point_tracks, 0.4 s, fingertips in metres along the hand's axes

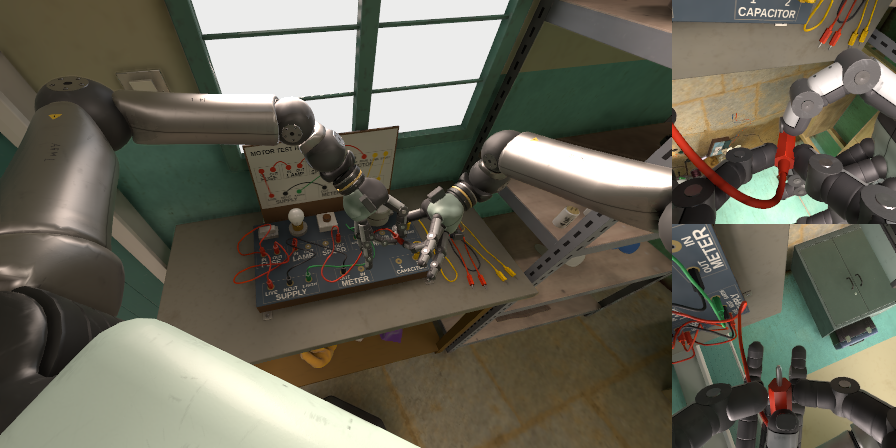R 140 42 577, -79 61 8, 29 48 -83, 15, tips 0 -19 129, 23 96 135, 0 13 131, -23 95 135. L 128 25 568, 64 68 35, 76 -62 -17, 5, tips 0 13 144, 23 -78 145, 0 -10 146, -23 -83 143. Base. Head 22 50. Camera 684, 0 -64 -77
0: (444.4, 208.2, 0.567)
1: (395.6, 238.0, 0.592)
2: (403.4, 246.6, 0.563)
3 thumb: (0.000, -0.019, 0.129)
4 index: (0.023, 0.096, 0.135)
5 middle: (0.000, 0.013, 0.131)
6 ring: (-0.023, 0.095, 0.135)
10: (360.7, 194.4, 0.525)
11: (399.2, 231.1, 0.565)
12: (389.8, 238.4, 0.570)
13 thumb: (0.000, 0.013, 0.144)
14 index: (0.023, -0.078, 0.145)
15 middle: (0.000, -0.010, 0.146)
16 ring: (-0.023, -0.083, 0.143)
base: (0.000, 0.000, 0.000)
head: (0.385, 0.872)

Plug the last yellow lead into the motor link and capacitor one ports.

0: (444.4, 208.1, 0.567)
1: (394.6, 236.9, 0.595)
2: (404.3, 247.6, 0.559)
3 thumb: (0.000, -0.021, 0.129)
4 index: (0.023, 0.102, 0.130)
5 middle: (0.000, 0.019, 0.130)
6 ring: (-0.023, 0.102, 0.129)
10: (360.6, 194.4, 0.525)
11: (398.1, 231.9, 0.566)
12: (390.6, 237.6, 0.570)
13 thumb: (0.000, -0.014, 0.129)
15 middle: (0.000, 0.029, 0.119)
16 ring: (-0.023, -0.088, 0.140)
